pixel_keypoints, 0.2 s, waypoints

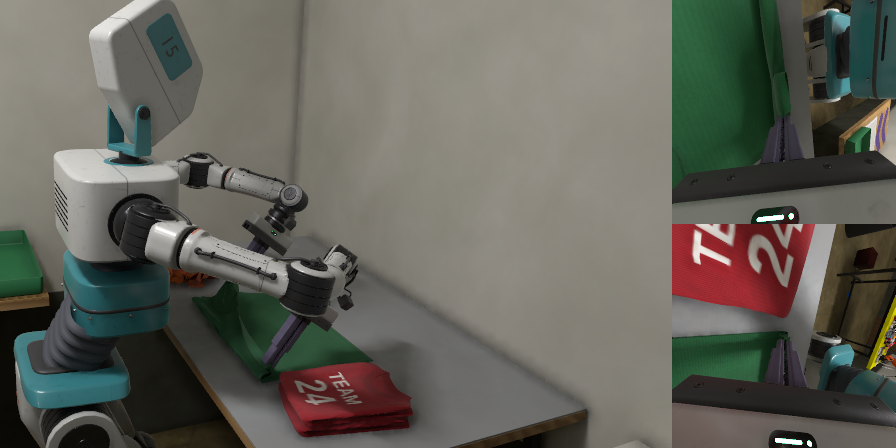R -141 291 1477, -59 81 -8, -65 -53 -55, 3. L -261 140 1785, -59 80 -9, -64 -53 -55, 3. Base. Camera 725, 8 -96 -27

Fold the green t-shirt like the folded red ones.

R470637504438705500433700503 L433530507403582507406586505 B500500500
